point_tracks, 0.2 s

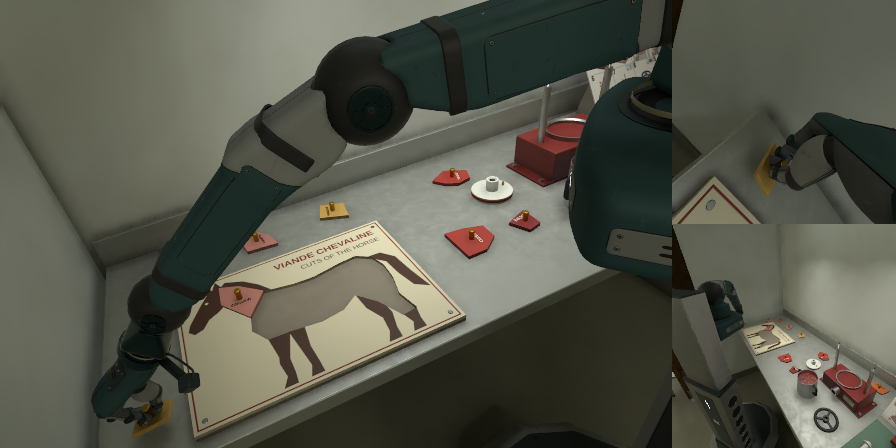R -290 287 671, 11 64 76, -89 41 -22, 4, tips 15 35 124, 24 50 126, 7 56 125. Base. Camera 637, -14 -81 -57
0: (105.7, 382.4, 0.580)
1: (152.8, 407.0, 0.674)
2: (137.7, 414.8, 0.668)
3: (0.015, 0.035, 0.124)
4: (0.024, 0.050, 0.126)
5: (0.007, 0.056, 0.125)
base: (0.000, 0.000, 0.000)

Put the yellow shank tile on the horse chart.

0: (116.8, 349.2, 0.570)
1: (163.1, 381.6, 0.661)
2: (150.1, 387.5, 0.658)
3: (0.015, 0.041, 0.123)
4: (0.023, 0.048, 0.125)
5: (0.006, 0.052, 0.123)
